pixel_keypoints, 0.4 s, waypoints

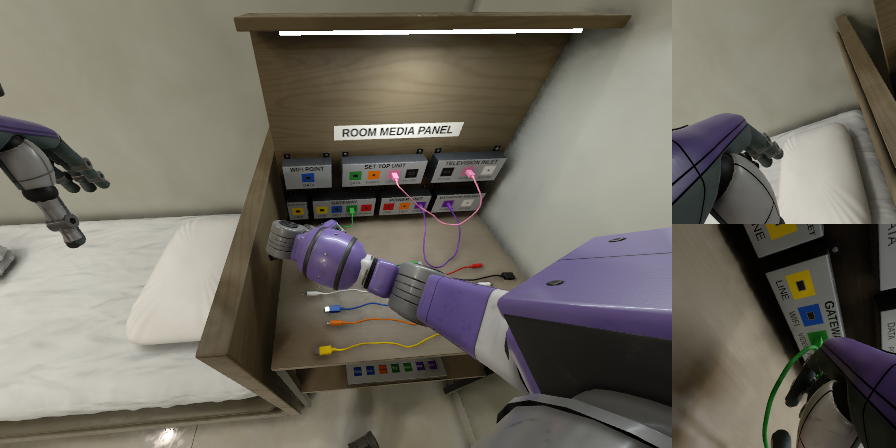R 16 73 662, 63 58 52, 15 -74 65, 14, tips 17 27 106, 17 67 107, 6 43 74, -10 40 66. L -321 -23 287, 0 70 72, 45 64 -62, 96, tips 15 12 123, 21 -106 124, 4 -106 125, -13 -107 122. Base. Head -27 46. Camera 1376, 0 -70 -72

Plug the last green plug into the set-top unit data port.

R500498463521537494520520501t500499500i500501500m500500500r500500500 L146320499 B500500500
